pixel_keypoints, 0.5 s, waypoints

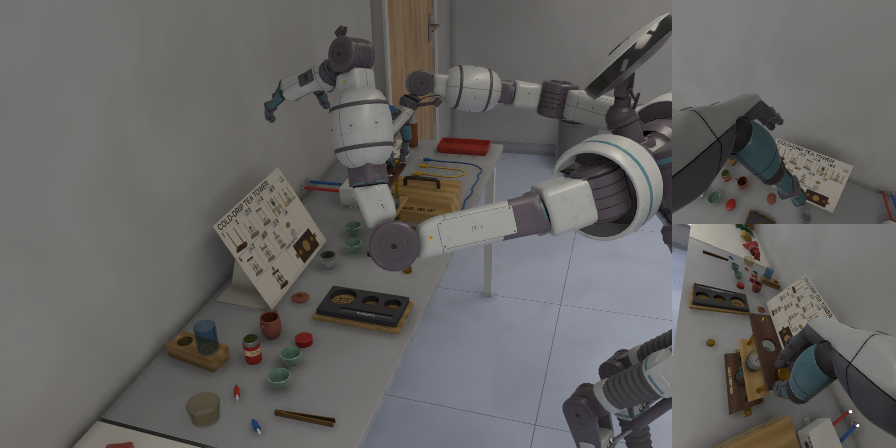R 193 -210 2304, 8 88 47, -87 30 -39, 22, tips 21 34 153, 34 74 155, 10 77 155. L -96 -297 1822, -6 40 92, 98 -17 14, 119, tips 21 14 152, 30 -130 154, 6 -130 154. Base. Camera 1189, -8 -88 -47

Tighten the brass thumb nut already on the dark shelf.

R557351500563402495556402504t502518496i498493497m499495497 L463285499t500500500i500500500m500500500 B500500500
